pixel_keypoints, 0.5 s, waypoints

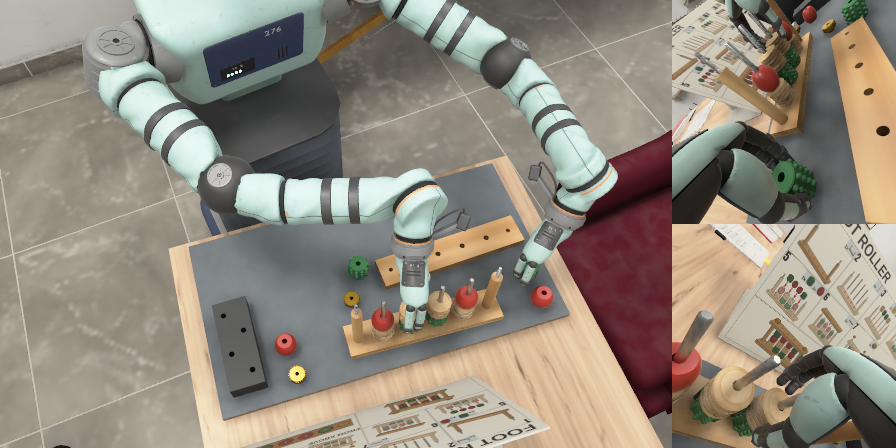R 127 136 1048, 4 50 87, -10 86 -49, 46, tips 12 10 105, 18 69 106, 3 68 105. L 338 75 1137, 5 50 86, 57 -72 38, 30, tips 13 -18 104, 18 -60 105, 3 -61 105. Camera 1077, -5 -50 -86

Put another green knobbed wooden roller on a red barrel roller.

R570516443564543451567604446t500500500i500500499m500501500 L699481407686525414679552416t501486497i499509498m500505499
